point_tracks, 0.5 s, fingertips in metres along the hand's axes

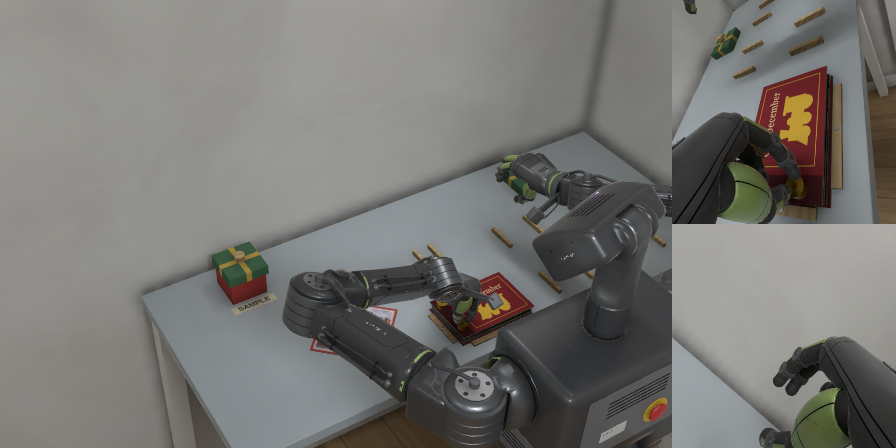R 370 -78 2046, -21 29 93, -52 -84 14, 40, tips 14 19 125, 24 75 125, 6 75 126, -10 40 66, -21 40 59. L 256 191 1950, 1 76 66, -49 57 -66, 0, tips 6 -43 122, 24 -54 123, 7 -45 69, -10 -41 62, -21 -41 56. Base. Camera 2250, 0 -77 -64
0: (533.2, 166.6, 1.934)
1: (518.1, 198.2, 2.042)
2: (502.5, 174.3, 2.051)
3 thumb: (0.014, 0.019, 0.125)
4 index: (0.024, 0.075, 0.125)
5 middle: (0.006, 0.075, 0.126)
6 ring: (-0.010, 0.040, 0.066)
7 little: (-0.021, 0.040, 0.059)
10: (467.0, 274.9, 1.872)
11: (460.0, 321.1, 1.944)
12: (464.0, 314.7, 1.957)
13 thumb: (0.006, -0.043, 0.122)
14 index: (0.024, -0.054, 0.123)
15 middle: (0.007, -0.045, 0.069)
16 ring: (-0.010, -0.041, 0.062)
17 little: (-0.021, -0.041, 0.056)
base: (0.000, 0.000, 0.000)

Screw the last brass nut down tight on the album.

0: (533.0, 166.6, 1.934)
1: (517.9, 198.1, 2.042)
2: (502.4, 174.3, 2.051)
3 thumb: (0.015, 0.019, 0.125)
4 index: (0.024, 0.074, 0.126)
5 middle: (0.007, 0.074, 0.125)
6 ring: (-0.010, 0.040, 0.065)
10: (466.6, 276.4, 1.874)
11: (458.5, 324.3, 1.942)
12: (464.7, 314.6, 1.962)
13 thumb: (0.008, -0.028, 0.123)
14 index: (0.022, -0.066, 0.124)
15 middle: (0.006, -0.045, 0.069)
16 ring: (-0.010, -0.041, 0.061)
